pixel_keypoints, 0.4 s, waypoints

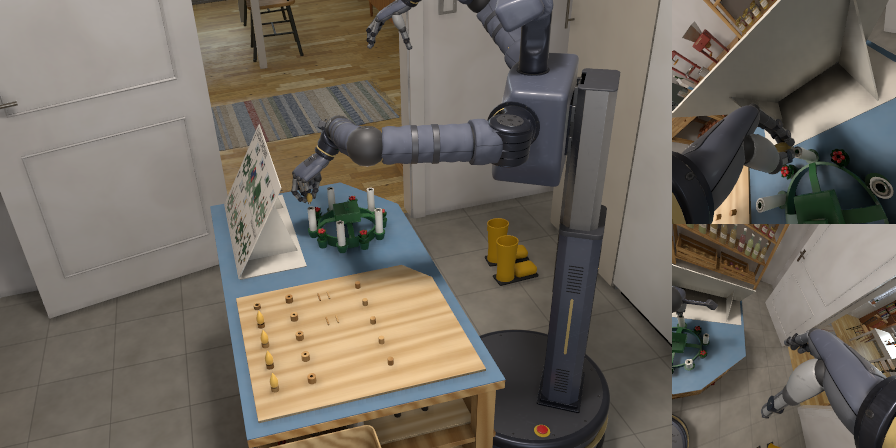R 156 -522 2056, 8 84 54, -93 -13 35, 96, tips 15 -12 123, 21 106 124, 4 106 125, -13 107 122, -28 104 102. L -79 -82 2037, 8 84 54, 94 -24 23, 7, tips 15 -34 124, 24 -51 124, 6 -61 125, -10 -43 56, -22 -41 51. Base. Camera 1161, -8 -84 -54

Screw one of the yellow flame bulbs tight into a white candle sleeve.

R551170500 L468403501475457501469459502t499494498i499502499m501506498r500500500l500500500 B500500500
